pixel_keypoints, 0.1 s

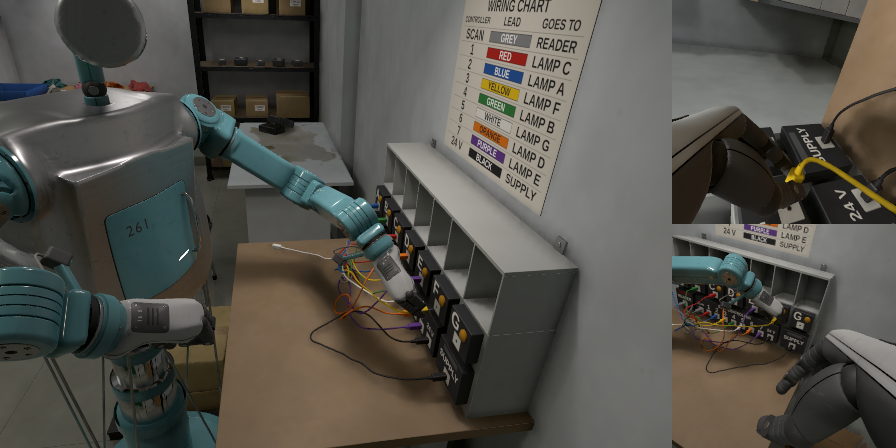R -203 157 565, -8 53 84, 97 -15 18, 16, tips 16 25 125, 15 69 126, 7 44 74. L 168 172 842, 60 64 48, -21 -46 86, 1, tips 15 -35 124, 17 -57 126, 7 -46 62. Base. Camera 692, 3 -89 -46

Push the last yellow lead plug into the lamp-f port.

R327623500339674501363667499t500500500i500500500m500499500 L551572502580620500583627507t504482494i501515495m500500500
